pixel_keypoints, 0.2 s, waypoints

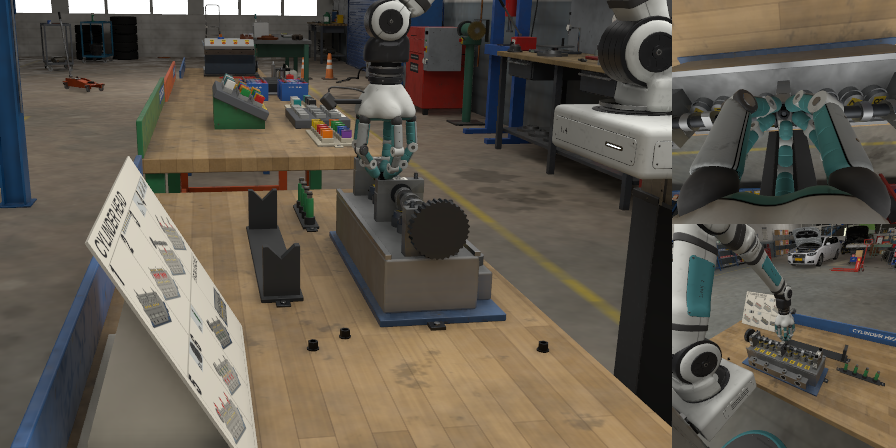R 83 -97 1397, -1 97 26, 76 -16 63, 21, tips 0 -19 146, 17 -7 146, 12 14 146, -8 16 146, -19 -6 147. Base. Camera 466, 1 -96 -26

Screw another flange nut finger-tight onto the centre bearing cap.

R548314500536419498555414501t500500500i502501500m500501500r497500500l500500500 B500500500
